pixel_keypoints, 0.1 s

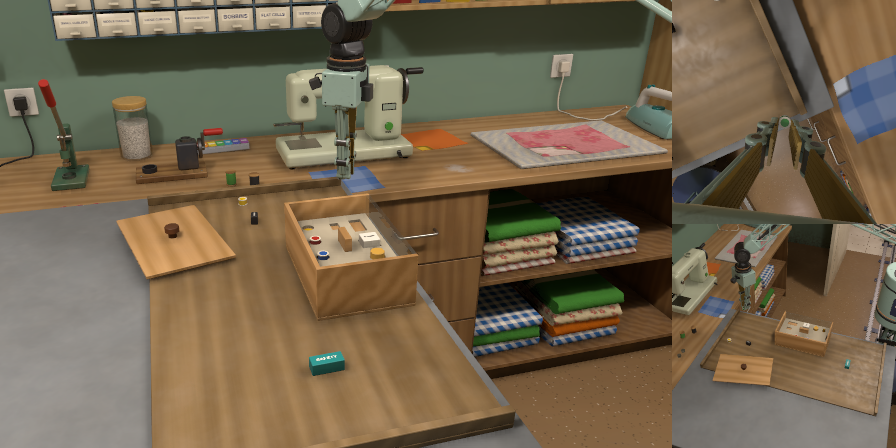R 23 -139 1547, 0 90 44, 30 -42 86, 20. Camera 622, 0 -90 -44

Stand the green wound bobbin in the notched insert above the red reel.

R509313463507392465510385462
